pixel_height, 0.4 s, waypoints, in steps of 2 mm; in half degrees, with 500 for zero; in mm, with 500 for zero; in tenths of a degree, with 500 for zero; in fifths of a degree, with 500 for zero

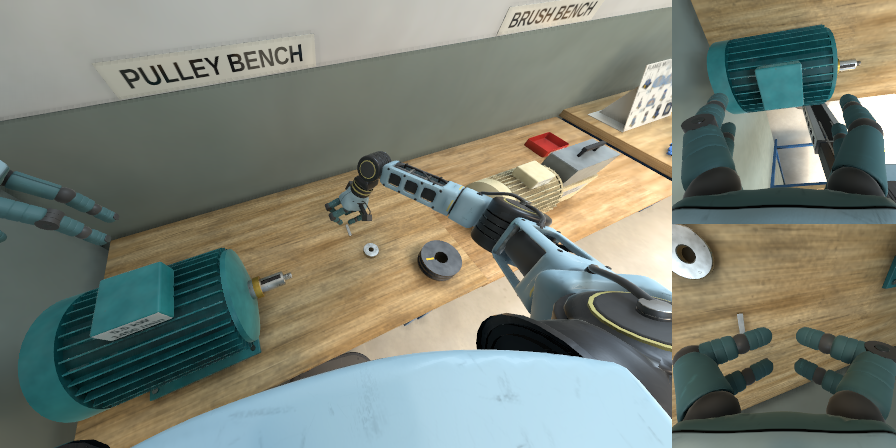R 18 583 419, -36 93 -9, -87 -37 -32, 20, tips 19 -18 109, 19 18 108, -19 18 108, -19 -19 109. L -374 244 151, 0 100 0, 97 0 25, 112, tips 19 66 131, 19 -66 131, -19 -66 131, -19 66 131. Base. Head -14 55. Camera 1523, 0 82 57, 100 0 0

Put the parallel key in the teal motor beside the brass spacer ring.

R348223436509509457499t500500501i500500501m500500501r500501500 L042235639500500500500 B500500500
